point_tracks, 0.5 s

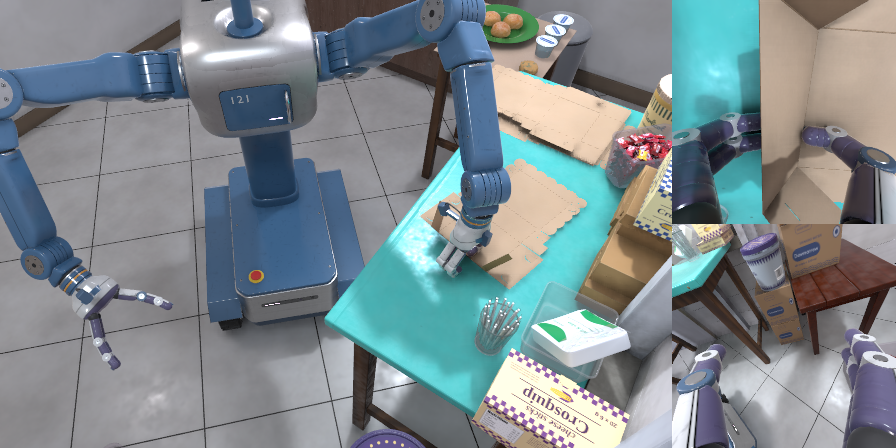R -398 220 1035, 75 66 7, -62 74 -27, 126, tips 0 -75 146, 12 74 147, -12 74 147. L 271 82 1103, 1 64 77, 76 -50 41, 35, tips 0 26 127, 12 -25 129, -12 -26 130. Camera 1618, -2 -62 -78
0: (91.7, 293.6, 1.026)
1: (163.9, 303.6, 1.055)
2: (111.8, 361.1, 1.015)
3: (0.000, -0.075, 0.146)
4: (0.012, 0.074, 0.147)
5: (-0.012, 0.074, 0.147)
10: (471.6, 226.1, 1.010)
11: (468.8, 254.5, 1.114)
12: (452.1, 268.0, 1.091)
13: (0.000, 0.026, 0.127)
14: (0.012, -0.025, 0.129)
15: (-0.012, -0.026, 0.130)

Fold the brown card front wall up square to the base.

0: (91.9, 294.0, 1.026)
1: (164.0, 304.0, 1.055)
2: (112.0, 361.5, 1.015)
10: (480.5, 219.9, 1.021)
11: (467.5, 256.3, 1.115)
12: (453.5, 265.3, 1.087)
13: (0.000, 0.023, 0.128)
14: (0.012, -0.024, 0.130)
15: (-0.012, -0.024, 0.130)
